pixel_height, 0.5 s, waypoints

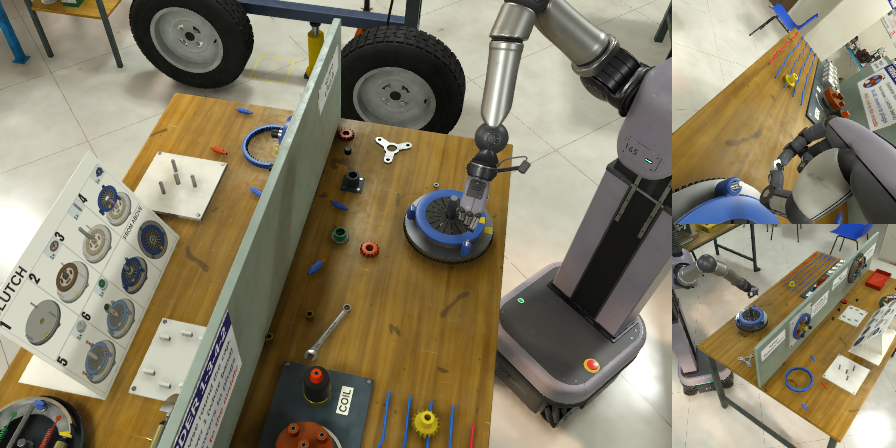R 300 1094 881, 0 100 -2, -38 -2 -92, 3, tips 15 27 90, 16 47 92, 6 38 53, -9 36 47. Base. Camera 1244, 0 78 63, 100 0 0

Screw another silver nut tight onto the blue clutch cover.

R469232124498450500497t501506498i501494497m500500501r501499501 B500500500
